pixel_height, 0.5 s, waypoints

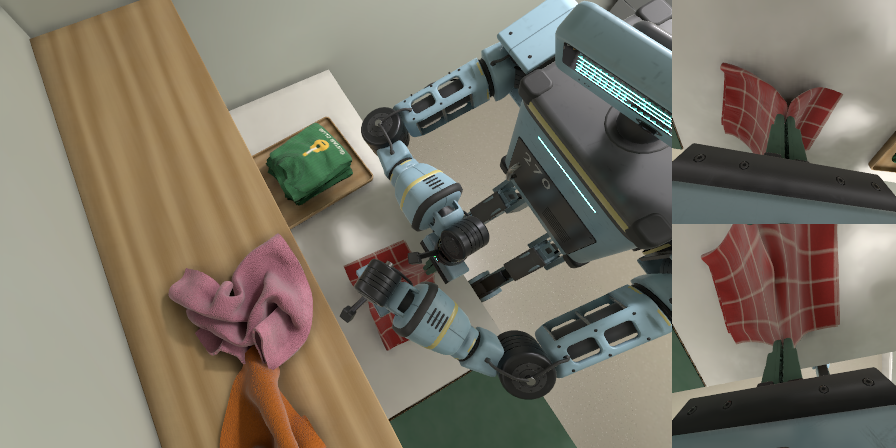R 238 919 219, -10 99 -7, -46 1 89, 2. L 104 920 156, 10 99 6, -46 -1 89, 2. Base. Camera 1044, 0 94 35, 100 0 0

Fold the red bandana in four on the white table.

R436261194500500500498 L379288192500500500498 B500500500
